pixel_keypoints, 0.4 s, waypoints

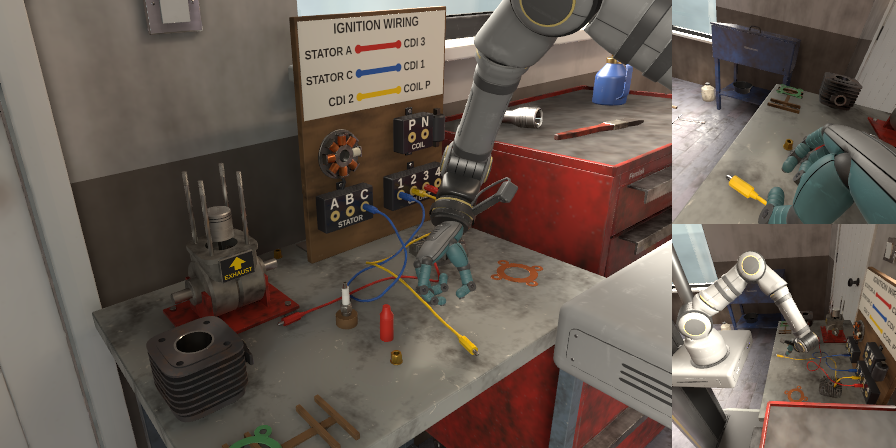R 159 109 730, 28 95 -12, -89 22 -40, 10, tips 14 23 90, 15 56 92, 6 36 62. Base. Camera 440, -5 -92 -39

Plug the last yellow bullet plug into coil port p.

R587523490626643492607654487t500500500i500501500m500500500 B500500500
